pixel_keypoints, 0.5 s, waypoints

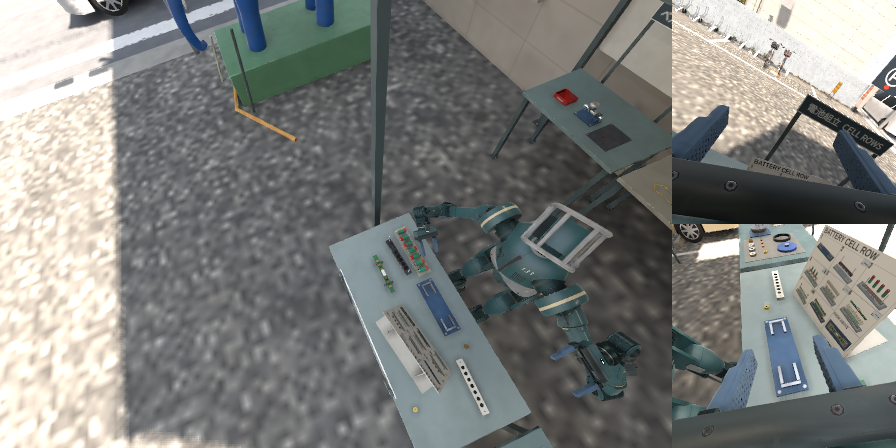R 485 142 1443, 25 97 2, -96 25 -14, 60. L 740 483 897, -89 45 -2, -45 -88 17, 110. Base. Camera 1743, -12 -44 -89

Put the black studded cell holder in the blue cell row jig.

R566513605577536624564543625 L760697500 B500500500
